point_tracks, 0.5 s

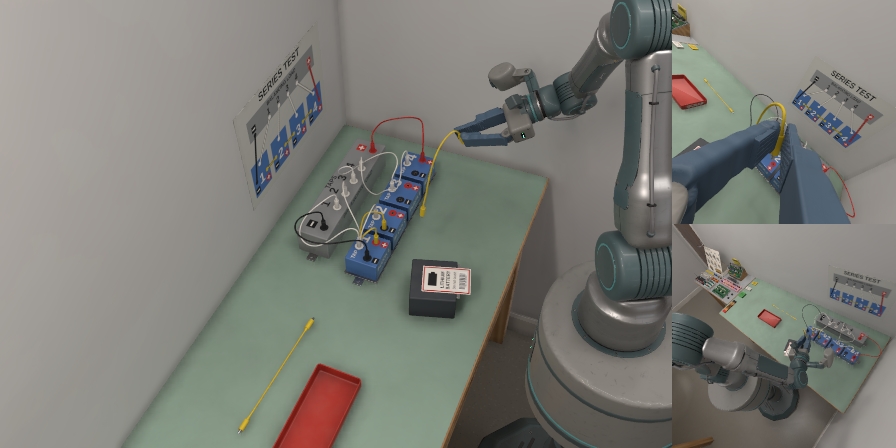R 276 -198 1558, -89 30 33, -9 -84 53, 7. Camera 1447, -7 -66 -75
0: (513.8, 113.6, 1.518)
1: (461.6, 137.8, 1.551)
2: (459.4, 128.2, 1.565)

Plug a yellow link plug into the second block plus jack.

0: (541.6, 108.4, 1.596)
1: (488.7, 122.2, 1.640)
2: (489.4, 115.0, 1.656)
